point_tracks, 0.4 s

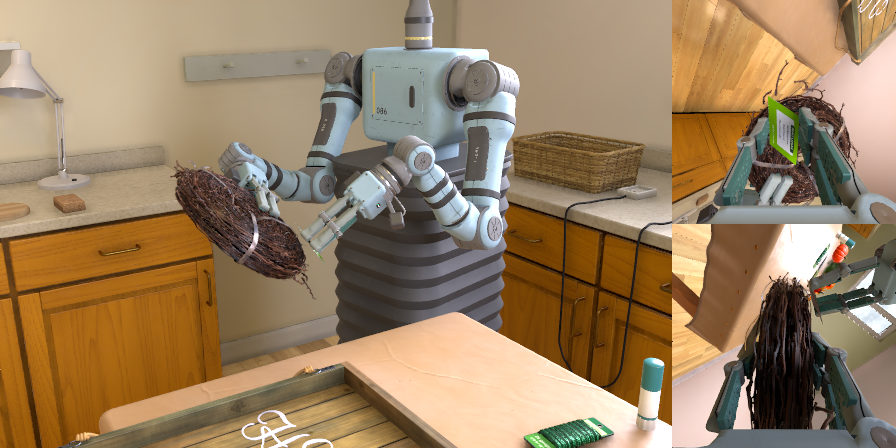R -150 -8 1315, 28 56 -78, 64 -71 -28, 57. L -31 29 1252, -75 66 -4, -20 -29 -93, 37. Camera 567, -2 -96 -29
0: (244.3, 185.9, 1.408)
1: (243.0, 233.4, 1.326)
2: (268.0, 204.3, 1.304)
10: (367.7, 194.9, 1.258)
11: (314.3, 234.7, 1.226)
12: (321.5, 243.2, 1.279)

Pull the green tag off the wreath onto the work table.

0: (245.3, 184.9, 1.408)
1: (244.2, 230.8, 1.324)
2: (266.8, 205.6, 1.305)
10: (369.7, 194.0, 1.257)
11: (318.7, 236.5, 1.242)
12: (321.1, 239.6, 1.261)
